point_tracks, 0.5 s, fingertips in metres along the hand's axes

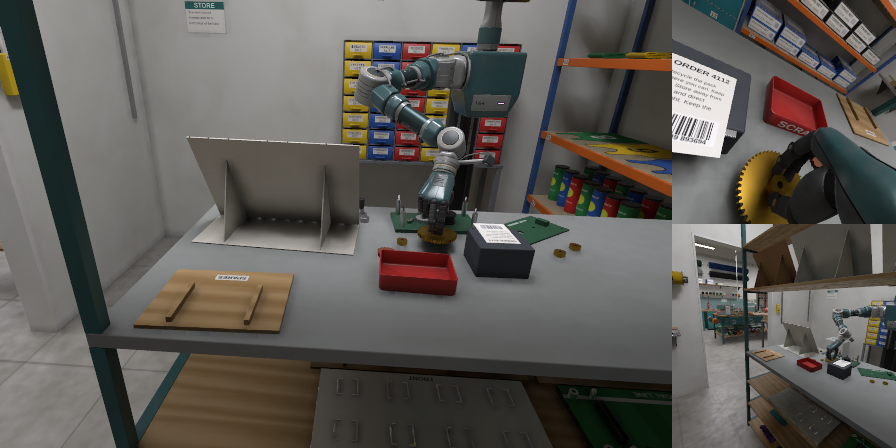R 263 9 1022, -2 92 38, -47 33 -82, 16, tips 15 30 124, 24 61 126, 6 62 125, -9 41 57, -21 40 52. Base. Camera 455, 2 -92 -39
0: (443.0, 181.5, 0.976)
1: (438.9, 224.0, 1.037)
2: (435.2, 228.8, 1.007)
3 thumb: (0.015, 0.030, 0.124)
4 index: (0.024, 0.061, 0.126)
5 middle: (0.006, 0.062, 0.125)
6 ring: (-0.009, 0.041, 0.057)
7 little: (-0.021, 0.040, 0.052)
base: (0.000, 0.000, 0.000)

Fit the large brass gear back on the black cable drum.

0: (447.0, 157.1, 0.963)
1: (442.0, 202.5, 1.018)
2: (439.8, 205.0, 1.000)
3 thumb: (0.018, 0.052, 0.117)
4 index: (0.022, 0.049, 0.122)
5 middle: (0.006, 0.052, 0.121)
6 ring: (-0.010, 0.042, 0.057)
7 little: (-0.022, 0.042, 0.051)
